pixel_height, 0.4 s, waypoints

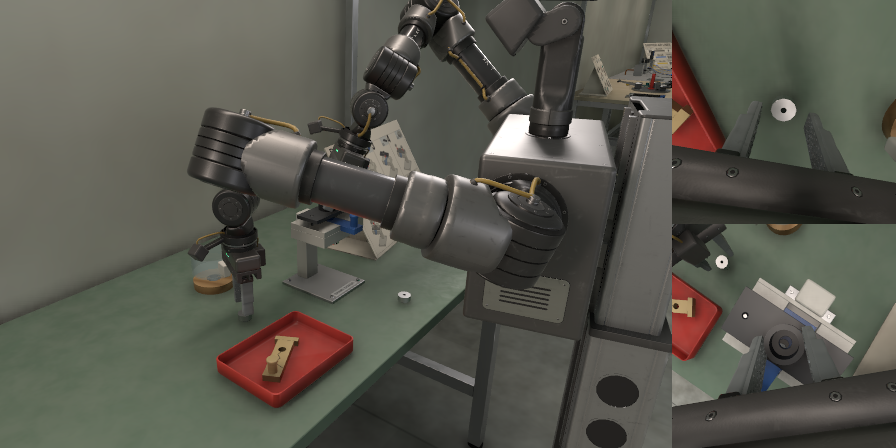R -16 369 1031, -39 92 -6, -14 0 99, 38. L -180 530 890, 0 100 0, -43 0 90, 46. Camera 570, 0 38 93, 100 0 0

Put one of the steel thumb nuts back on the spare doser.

R327205190500500500462 L243301040
